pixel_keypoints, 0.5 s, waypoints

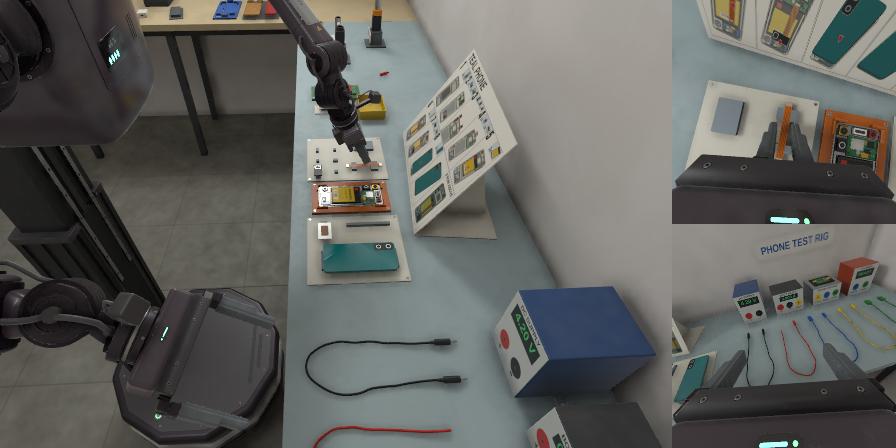R -102 172 468, 88 39 27, -15 77 -62, 110. L 78 -185 1059, 41 58 70, 16 72 -68, 19. Base. Camera 681, 0 -69 -73

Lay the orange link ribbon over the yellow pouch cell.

R314666500429638500398801500 L506351510528407502527394502 B500500500
